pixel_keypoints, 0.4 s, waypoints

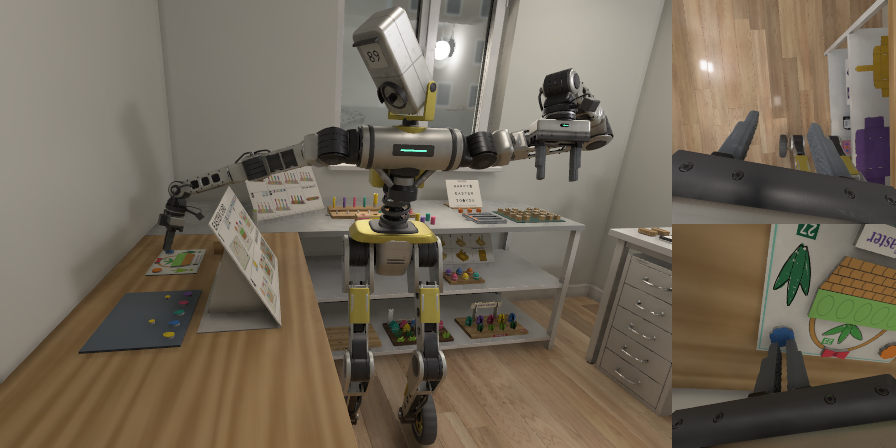R -596 81 1275, -27 96 11, 58 25 -77, 8. L 500 -111 818, -7 100 -5, -99 -7 9, 60. Base. Camera 495, 4 -96 -29

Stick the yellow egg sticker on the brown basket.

R339470455328518462334525446 L720348500 B500500500
